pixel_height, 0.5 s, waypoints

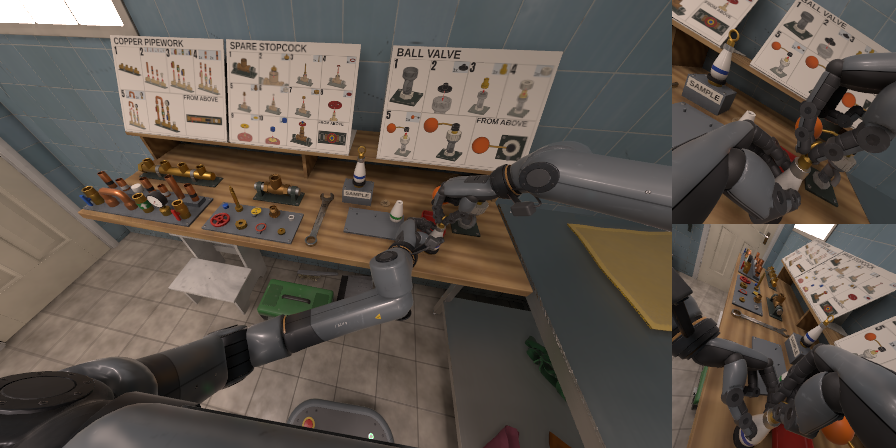R 260 384 383, -5 100 4, -73 -6 68, 0, tips 16 39 123, 24 53 124, 6 51 124, -13 41 62. L 258 444 384, 89 38 24, 26 0 -96, 21, tips 17 -27 124, 25 -63 125, 6 -66 124, -14 -43 57. Camera 515, 0 73 69, 100 0 0

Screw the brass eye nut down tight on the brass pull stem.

R441217129500576499500t505526488i499488494m500488493r500501496 L433234067499500501485t502472491i499516494m500513495r500500500
